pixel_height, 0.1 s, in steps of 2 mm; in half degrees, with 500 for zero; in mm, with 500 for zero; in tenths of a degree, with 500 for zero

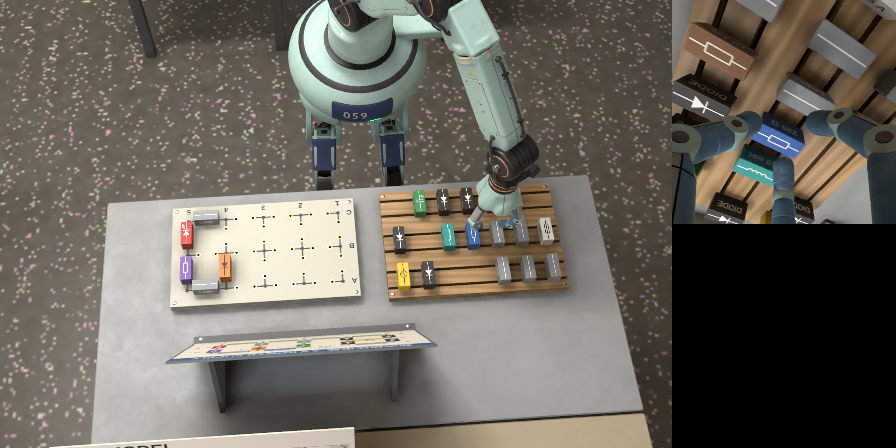R 320 1602 855, -1 100 1, 7 1 -100, 40, tips 0 -28 146, 24 14 146, -24 14 147. Base. Camera 2478, -1 89 46, 100 1 0

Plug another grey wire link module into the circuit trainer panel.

R498218432500500499499t500500500i500500500m500500500 B500500500
